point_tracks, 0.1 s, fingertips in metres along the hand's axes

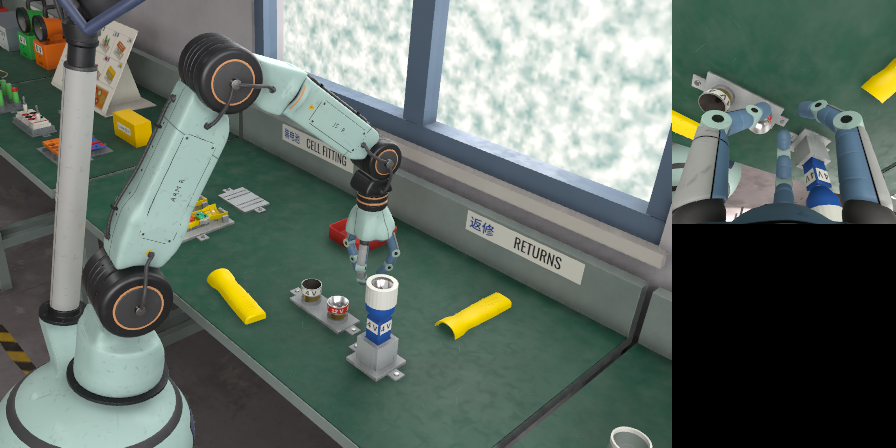R 62 93 1412, -3 87 49, 67 38 -64, 36, tips 0 -26 146, 23 13 147, -22 13 147. Base. Camera 866, 4 -87 -49
0: (369.9, 217.2, 1.354)
1: (356.7, 264.3, 1.430)
2: (376.4, 276.2, 1.395)
3 thumb: (0.000, -0.026, 0.146)
4 index: (0.023, 0.013, 0.147)
5 middle: (-0.022, 0.013, 0.147)
base: (0.000, 0.000, 0.000)

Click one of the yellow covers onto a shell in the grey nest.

0: (373.2, 217.7, 1.354)
1: (359.2, 264.4, 1.431)
2: (380.0, 277.0, 1.394)
3 thumb: (0.000, -0.029, 0.147)
4 index: (0.025, 0.015, 0.147)
5 middle: (-0.025, 0.014, 0.147)
